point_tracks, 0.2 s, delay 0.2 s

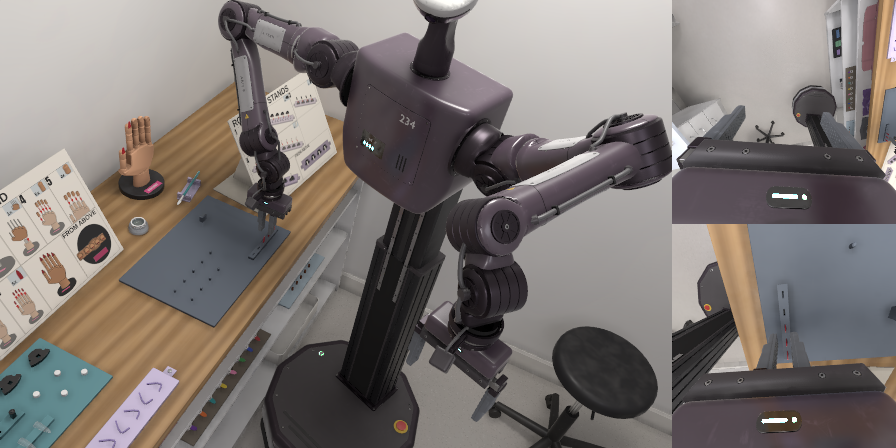R -189 10 1683, -16 74 66, -90 -38 21, 18. L 159 230 898, -16 73 66, -71 -55 44, 110. Base. Camera 2064, 15 -73 -66
0: (269.1, 192.8, 1.604)
1: (271.4, 229.5, 1.679)
2: (259.2, 224.2, 1.687)
10: (469.6, 331.1, 0.818)
11: (410.5, 353.3, 0.926)
12: (481.4, 413.0, 0.869)
base: (0.000, 0.000, 0.000)

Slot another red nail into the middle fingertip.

0: (268.3, 192.7, 1.604)
1: (270.7, 229.3, 1.679)
2: (258.5, 224.1, 1.687)
10: (469.6, 331.0, 0.818)
11: (410.4, 353.3, 0.926)
12: (481.3, 413.0, 0.869)
